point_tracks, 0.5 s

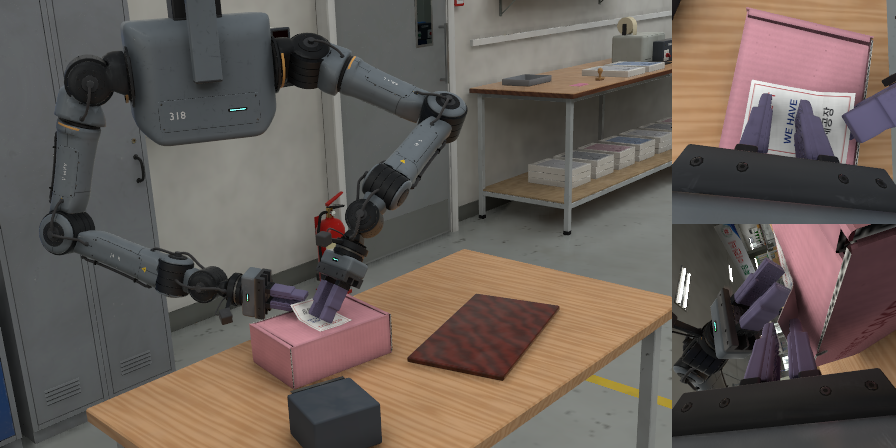R -72 157 1641, 96 14 -25, -3 91 41, 15. L -28 178 1589, -41 90 -11, -59 -17 79, 28. Base. Camera 1502, -6 -96 -28
0: (245.7, 290.2, 1.671)
1: (300.0, 292.2, 1.634)
2: (299.9, 306.9, 1.648)
10: (345.7, 257.4, 1.602)
11: (314.2, 309.2, 1.607)
12: (327.9, 315.4, 1.570)
base: (0.000, 0.000, 0.000)

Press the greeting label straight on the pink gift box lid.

0: (240.6, 286.8, 1.693)
1: (293.9, 289.0, 1.655)
2: (293.8, 303.4, 1.668)
10: (346.6, 260.7, 1.604)
11: (315.3, 312.5, 1.609)
12: (328.9, 318.7, 1.572)
